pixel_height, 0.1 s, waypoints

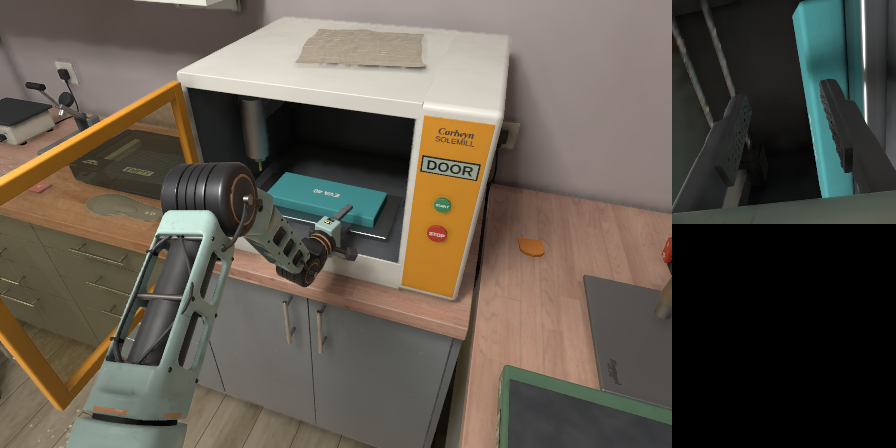R 33 661 874, 52 3 85, -2 100 -2, 49. Camera 837, 0 62 79, 100 0 0

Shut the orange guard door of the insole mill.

R323193247482482517500
